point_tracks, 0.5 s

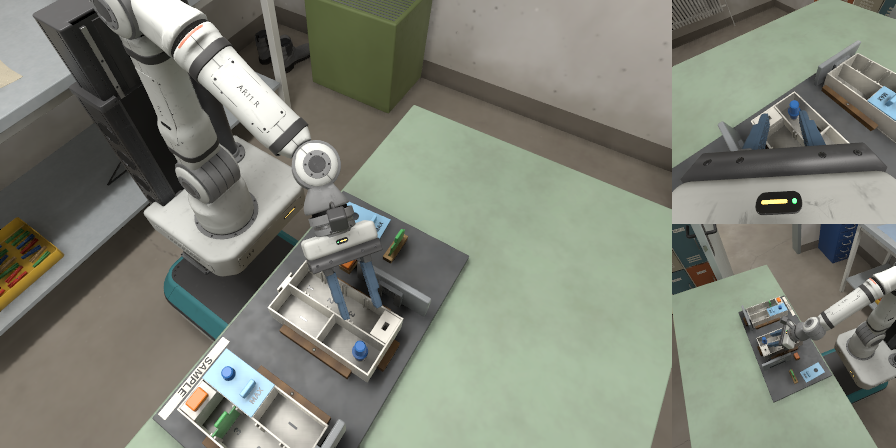R 37 125 651, 30 95 8, -93 31 -17, 42. Camera 722, -4 -55 -83
0: (335.2, 230.5, 0.641)
1: (377.3, 297.0, 0.656)
2: (340.0, 311.0, 0.646)

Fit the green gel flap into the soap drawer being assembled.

0: (332.8, 182.7, 0.689)
1: (385.1, 231.2, 0.720)
2: (358.8, 253.1, 0.699)
